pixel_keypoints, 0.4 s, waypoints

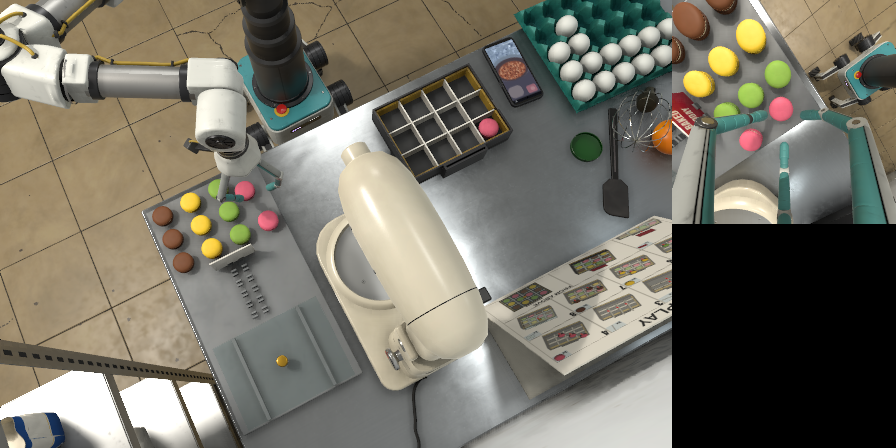R -173 -81 1215, 3 28 96, 63 -75 20, 57, tips 0 -35 199, 30 17 199, -30 18 199. Base. Camera 1189, -3 -28 -96

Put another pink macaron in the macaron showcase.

R402402498396444502429427494t500501500i500500500m500500500
